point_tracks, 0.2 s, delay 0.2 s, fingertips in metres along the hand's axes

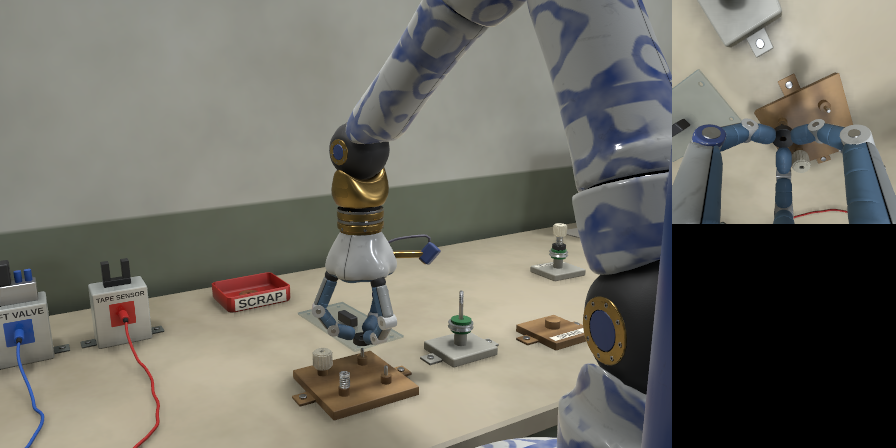R 35 152 795, 2 97 23, -48 21 -85, 19, tips 0 -19 132, 15 8 133, -15 8 133. Base. Camera 379, -3 -97 -23
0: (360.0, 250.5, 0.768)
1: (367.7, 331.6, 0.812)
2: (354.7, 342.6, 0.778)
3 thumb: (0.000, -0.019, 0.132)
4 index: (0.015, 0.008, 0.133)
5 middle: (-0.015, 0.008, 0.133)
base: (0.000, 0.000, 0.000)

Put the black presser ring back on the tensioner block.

0: (388.4, 203.4, 0.768)
1: (391.7, 288.5, 0.806)
2: (385.7, 294.4, 0.785)
3 thumb: (0.000, -0.014, 0.130)
4 index: (0.009, 0.005, 0.129)
5 middle: (-0.009, 0.005, 0.129)
